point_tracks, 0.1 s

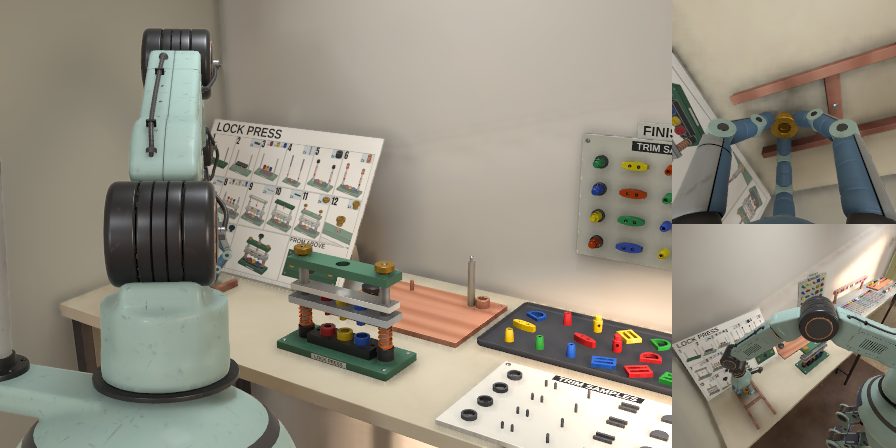R -258 100 1668, 3 96 29, -99 6 -9, 25, tips 0 -21 146, 19 10 146, -17 10 146. Base. Camera 610, -3 -95 -30
0: (195.3, 215.0, 1.633)
1: (212.0, 274.3, 1.670)
2: (188.4, 275.8, 1.666)
3: (0.000, -0.021, 0.146)
4: (0.019, 0.010, 0.146)
5: (-0.017, 0.010, 0.146)
base: (0.000, 0.000, 0.000)

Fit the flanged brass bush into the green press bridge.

0: (194.7, 201.5, 1.623)
1: (207.5, 261.6, 1.660)
2: (191.7, 262.6, 1.657)
3: (0.000, -0.008, 0.141)
4: (0.002, 0.002, 0.138)
5: (-0.001, 0.000, 0.138)
